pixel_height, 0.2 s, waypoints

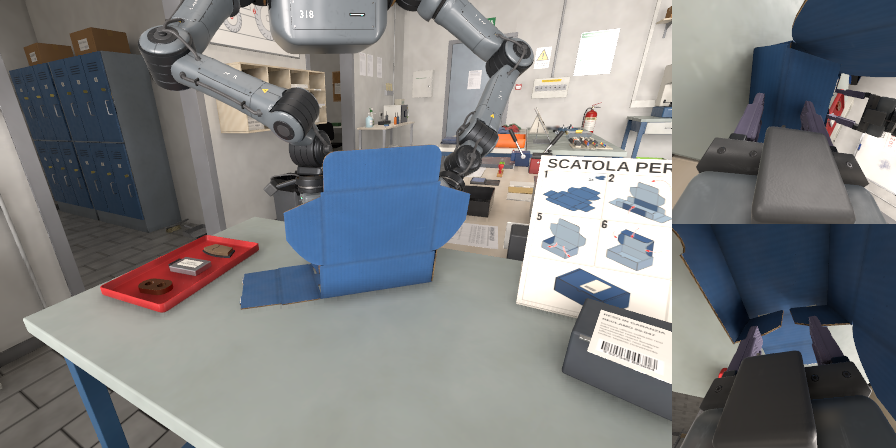R -53 288 657, 1 100 0, 21 -1 -98, 69. L 189 283 704, -58 66 -48, -69 -71 -14, 54. Base. Camera 377, -1 35 94, 100 4 0

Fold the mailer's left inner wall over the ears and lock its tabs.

R315245080500500500501 L416229095500500500501 B500500500
